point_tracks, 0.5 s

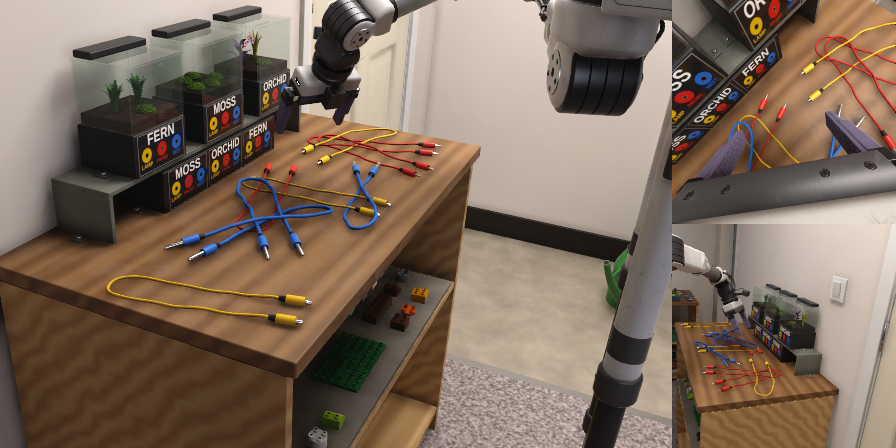R -47 -185 1302, -30 57 76, 85 -20 48, 110. Camera 525, 5 -90 -44
0: (328.2, 71.6, 1.210)
1: (276.9, 125.2, 1.271)
2: (339.6, 115.8, 1.333)

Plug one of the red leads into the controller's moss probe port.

0: (317.7, 74.0, 1.217)
1: (278.1, 125.2, 1.290)
2: (322.6, 119.3, 1.330)
